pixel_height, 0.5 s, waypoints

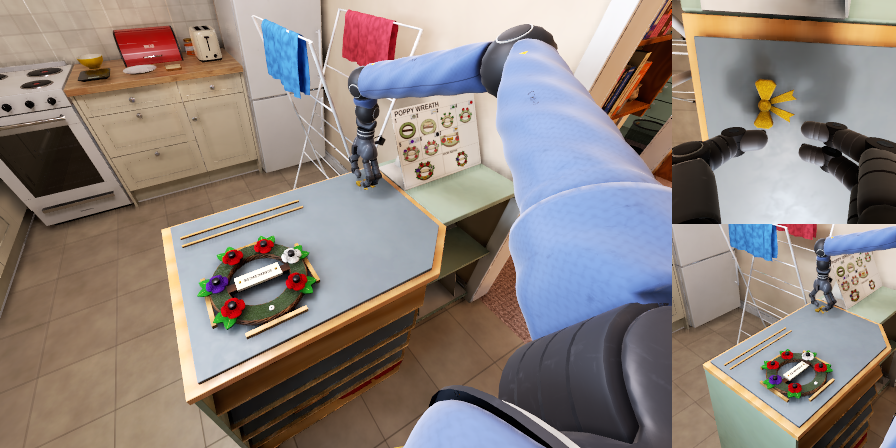R 99 629 923, 0 100 -2, 46 -2 -89, 37, tips 0 -31 158, 15 29 160, -15 29 160. Base. Camera 682, 0 68 73, 100 0 0

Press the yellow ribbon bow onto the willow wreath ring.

R365177040502504500501t500500500i500500500m500500500 B500500500
